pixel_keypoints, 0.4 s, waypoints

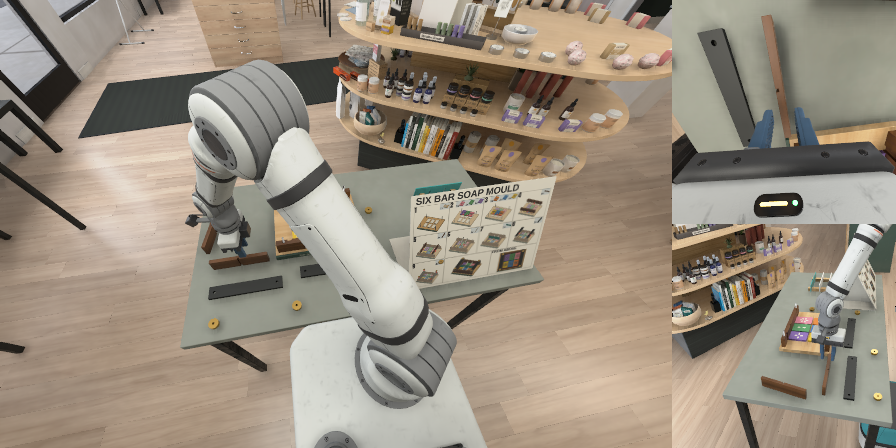R -283 75 763, 0 59 80, -11 -80 59, 28. Base. Camera 1563, 0 -60 -80

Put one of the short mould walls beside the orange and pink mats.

R396519557409559551409540549
